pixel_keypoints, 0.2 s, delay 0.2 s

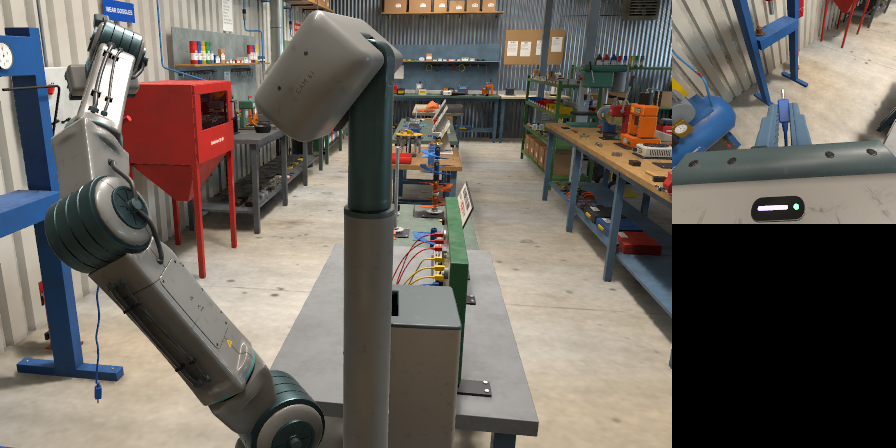R -459 -230 1094, -52 20 83, 82 -16 55, 12. Base. Camera 773, 0 -96 -28

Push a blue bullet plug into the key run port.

R270279500253318503264317497 B503500500
